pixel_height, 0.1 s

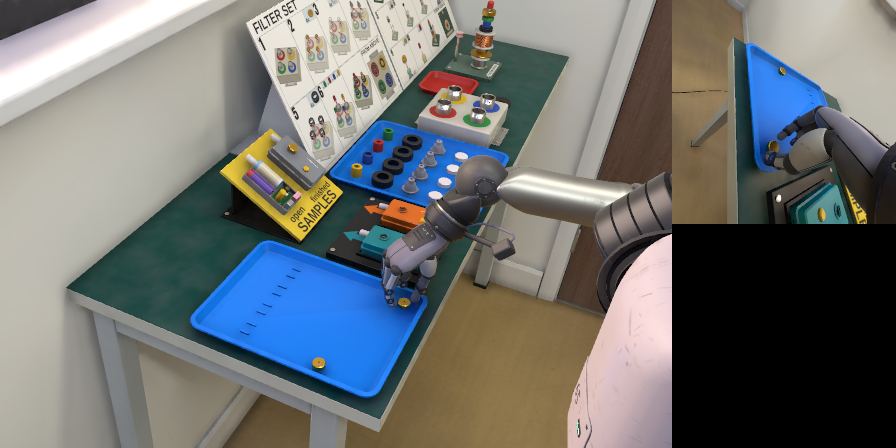R 137 675 733, 0 100 -1, -94 0 -34, 12, tips 13 23 104, 13 57 105, 5 37 62, -8 34 56. Base. Camera 697, 3 60 80, 100 -6 0

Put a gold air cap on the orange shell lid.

R403300016500500500502t500499500i500501500m500500499r500500500 B500500500
